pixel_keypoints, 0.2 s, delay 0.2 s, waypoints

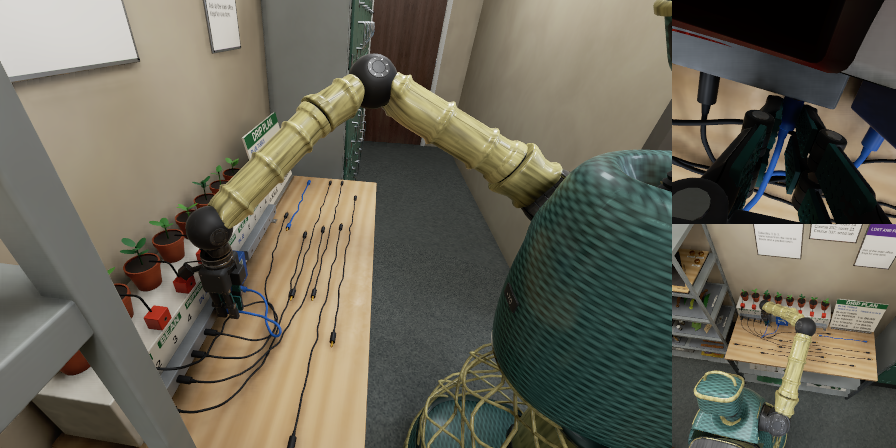R -253 200 735, -2 83 56, 13 -55 82, 14. Base. Camera 652, 3 -83 -55

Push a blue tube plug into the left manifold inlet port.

R385567501391627509395617493 B500500500
